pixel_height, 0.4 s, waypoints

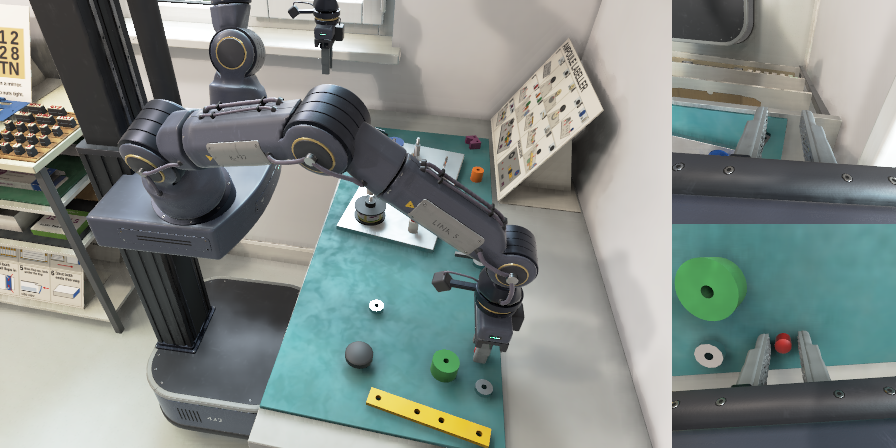R 247 692 471, 0 100 1, 20 -1 98, 27. L -26 524 1270, -1 100 0, 16 0 99, 32. Base. Camera 714, 0 66 75, 100 0 0

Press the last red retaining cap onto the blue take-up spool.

R479346022500500500473 L326066190 B500500500
